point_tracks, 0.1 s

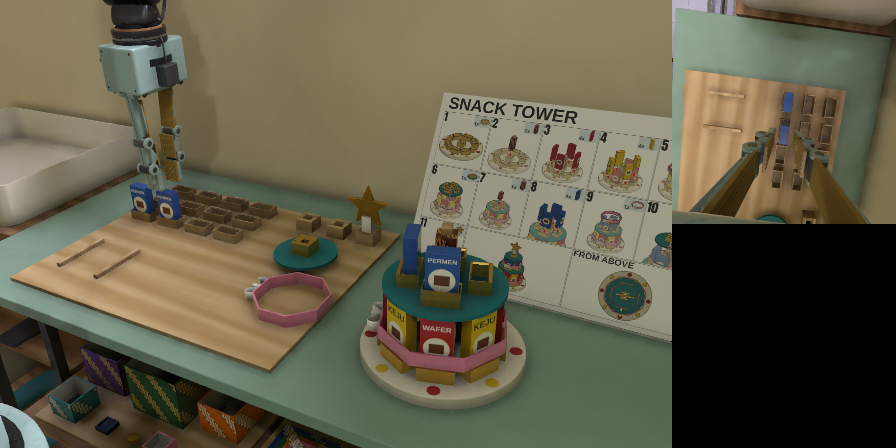R -319 -95 1177, 4 89 46, 49 -41 76, 35. Camera 551, -4 -89 -45
0: (151.7, 108.8, 1.122)
1: (152.1, 177.1, 1.156)
2: (172.9, 166.7, 1.198)

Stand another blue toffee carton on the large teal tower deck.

0: (152.9, 115.9, 1.128)
1: (153.3, 183.7, 1.162)
2: (173.9, 173.1, 1.204)
